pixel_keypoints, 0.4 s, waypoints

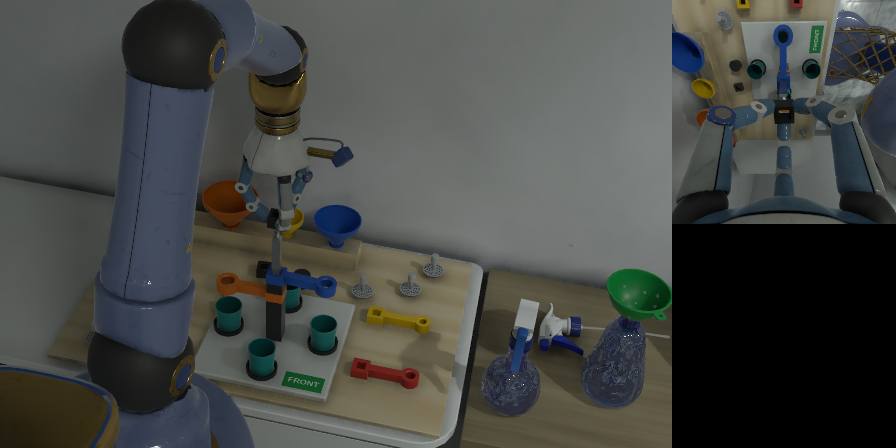R -83 -14 1434, -4 78 62, -69 43 -58, 23, tips 0 -20 146, 18 9 146, -15 9 145. Base. Camera 1140, 5 -78 -62

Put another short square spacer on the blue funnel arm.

R443385506449485502434497509t500509496i490490494m505499498 B500500500
